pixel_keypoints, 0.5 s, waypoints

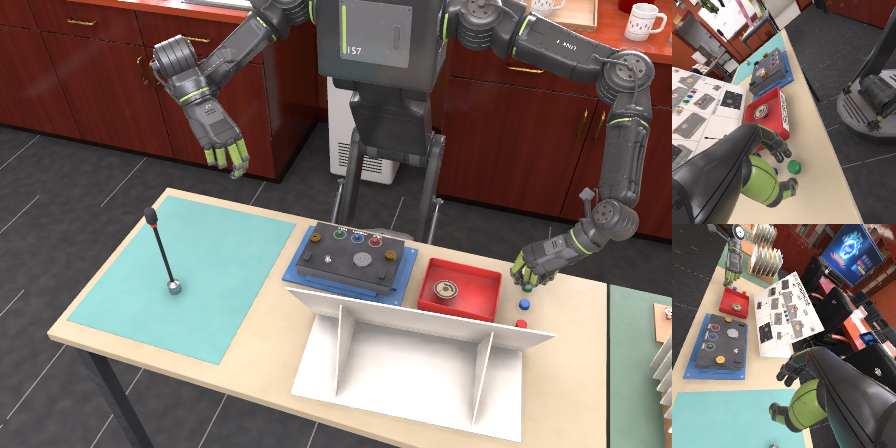R -207 -116 1142, 2 72 70, 66 51 -55, 31, tips 15 24 124, 24 70 125, 6 70 125, -10 40 66, -21 40 59. L 422 118 1239, 2 72 70, 100 3 -6, 29, tips 15 -25 124, 24 -69 125, 7 -69 125, -10 -40 66, -21 -40 59. Base. Camera 1789, -2 -72 -69

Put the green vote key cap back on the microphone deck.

R384333500386402500401419501t500500500i500499500m500499500r500500500l499500499 L707522500703581500683580500t500500500i500500500r500500500l500500500 B499500500
